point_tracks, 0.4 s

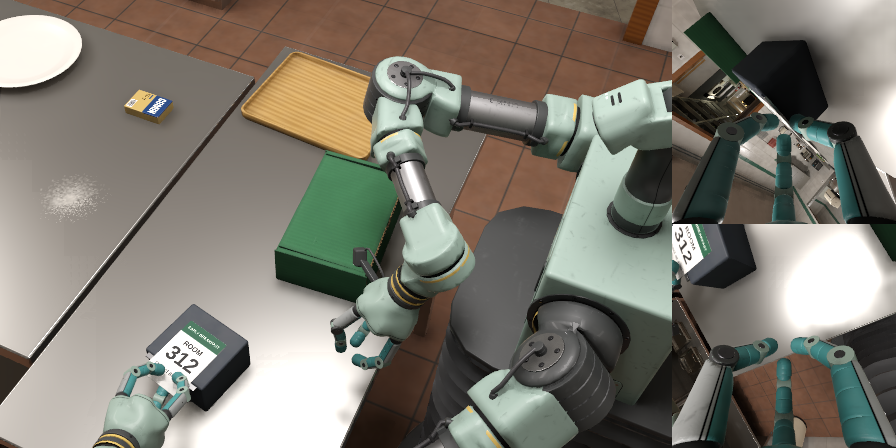R 26 187 1176, -46 61 64, 88 26 39, 18, tips 0 -17 146, 15 9 146, -15 9 146. L -255 235 1168, 21 -40 89, -29 85 45, 16, tips 0 16 147, 13 -7 147, -15 -9 147. Base. Camera 2019, 3 -64 -77
0: (392.7, 303.3, 1.099)
1: (340.9, 343.9, 1.169)
2: (363.0, 349.0, 1.183)
3: (0.000, -0.017, 0.146)
4: (0.015, 0.009, 0.146)
5: (-0.015, 0.009, 0.146)
10: (129.8, 430.8, 1.061)
11: (162.7, 388.9, 1.176)
12: (167.5, 370.6, 1.160)
13: (0.000, 0.016, 0.147)
14: (0.013, -0.007, 0.147)
15: (-0.015, -0.009, 0.147)
base: (0.000, 0.000, 0.000)

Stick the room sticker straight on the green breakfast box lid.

5: (-0.015, 0.008, 0.146)
10: (129.7, 430.8, 1.060)
11: (163.6, 385.3, 1.173)
12: (166.5, 374.2, 1.163)
13: (0.000, 0.008, 0.147)
14: (0.007, -0.004, 0.147)
15: (-0.008, -0.005, 0.147)
